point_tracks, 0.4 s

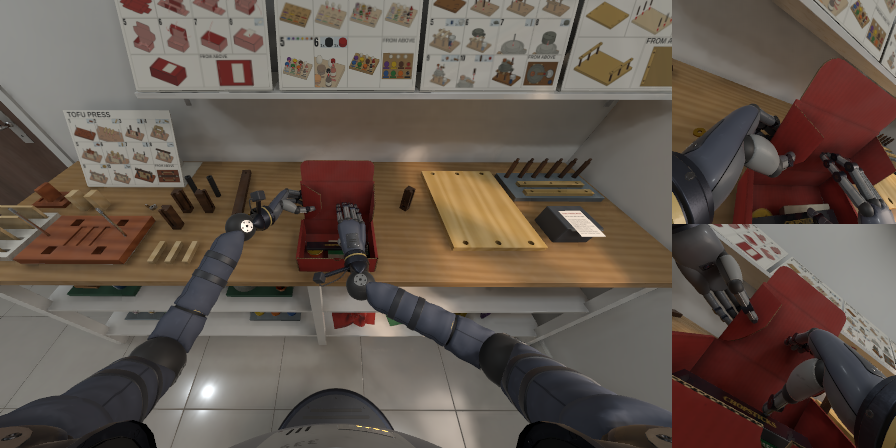R 18 2 722, -11 -26 96, -7 -96 -27, 96, tips 14 -9 124, 21 106 124, 4 106 125, -12 107 122, -28 105 102. L -79 -63 713, 90 10 42, 19 78 -59, 16, tips 14 -30 124, 21 -60 125, 4 -60 125, -13 -60 121, -28 -59 109. Base. Head 0 48. Camera 1473, 0 -67 -74
0: (346.7, 235.3, 0.607)
1: (341.8, 240.8, 0.738)
2: (339.4, 205.5, 0.707)
3: (0.014, -0.009, 0.124)
4: (0.021, 0.106, 0.124)
5: (0.004, 0.106, 0.125)
6: (-0.012, 0.107, 0.122)
7: (-0.028, 0.105, 0.102)
10: (270.3, 197.2, 0.663)
11: (310.3, 207.1, 0.703)
12: (308.9, 198.8, 0.724)
13: (0.014, -0.030, 0.124)
14: (0.021, -0.060, 0.125)
15: (0.004, -0.060, 0.125)
16: (-0.013, -0.060, 0.121)
17: (-0.028, -0.059, 0.109)
base: (0.000, 0.000, 0.000)
head: (0.002, 0.836)

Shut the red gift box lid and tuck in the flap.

0: (346.8, 238.4, 0.617)
1: (342.1, 243.9, 0.748)
2: (339.6, 209.1, 0.718)
3: (0.016, -0.039, 0.108)
4: (0.022, 0.105, 0.124)
6: (-0.012, 0.107, 0.121)
10: (273.7, 195.2, 0.670)
11: (312.9, 205.2, 0.708)
12: (312.5, 200.7, 0.720)
13: (0.016, -0.041, 0.121)
14: (0.020, -0.050, 0.123)
15: (0.004, -0.053, 0.123)
16: (-0.012, -0.059, 0.121)
17: (-0.026, -0.056, 0.108)
head: (0.004, 0.836)
